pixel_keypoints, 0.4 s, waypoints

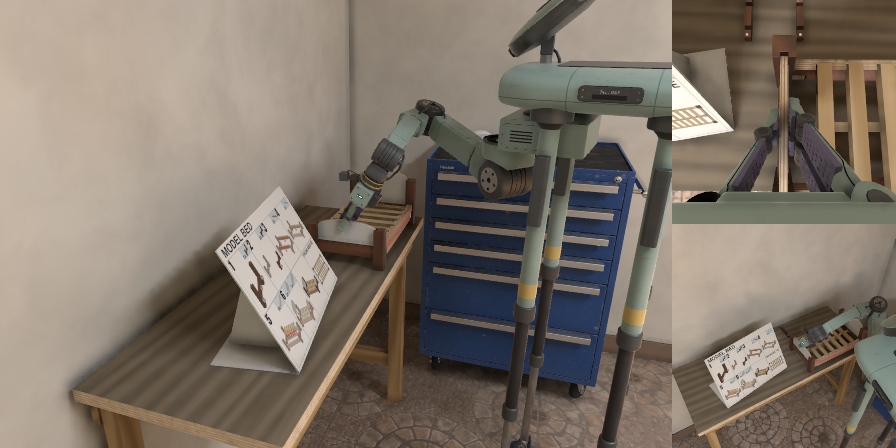R 23 2 1487, -46 75 48, 35 -34 87, 8. Base. Camera 660, -2 -93 -36

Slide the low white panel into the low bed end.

R527451501504504496510496505 B500499500
